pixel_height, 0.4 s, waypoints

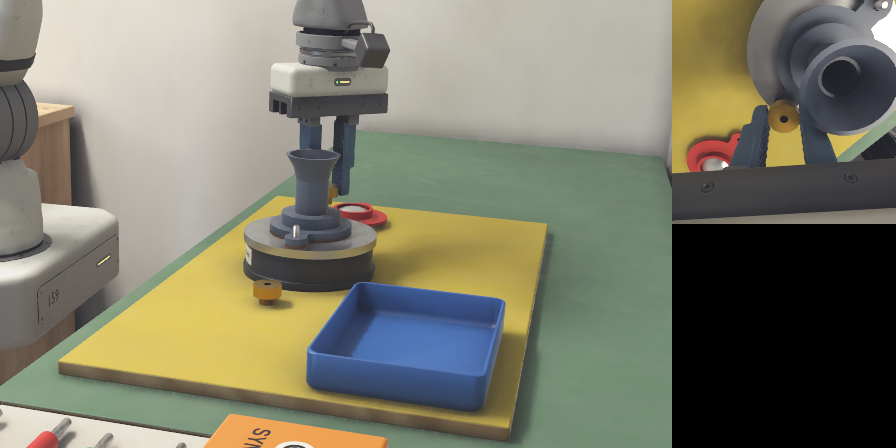R 0 237 1006, 0 100 0, -86 0 -51, 24. Camera 325, 1 27 96, 100 -4 0

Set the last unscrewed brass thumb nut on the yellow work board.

R318162106500500500476
